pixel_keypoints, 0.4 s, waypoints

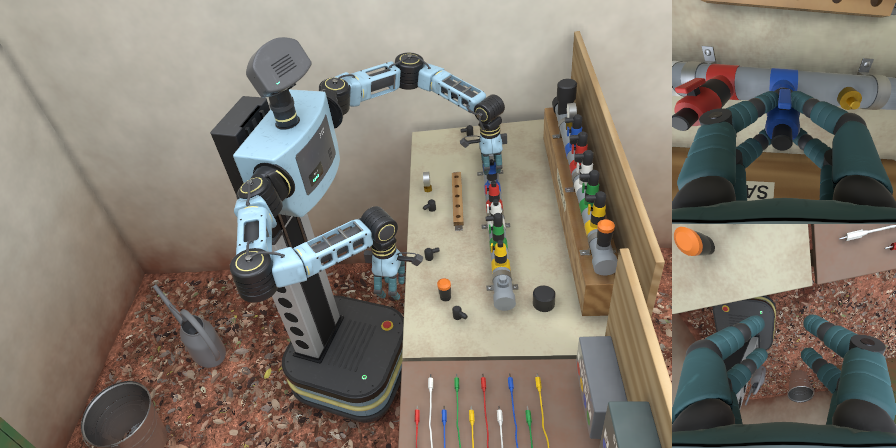R 142 160 1525, 20 71 67, -29 70 -66, 35, tips 18 -25 131, 19 26 131, -19 25 131, -19 -25 131. L 494 -177 1904, 20 72 66, 6 -68 73, 6, tips 19 11 129, 19 -12 130, -19 -11 130, -19 10 130. Base. Camera 1380, -20 -72 -67

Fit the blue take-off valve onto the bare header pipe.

R548544500t500500500i500500500m500500500r500500500 L652374504653418502654422506t499487494i501523488m501520489r501478488 B500500500
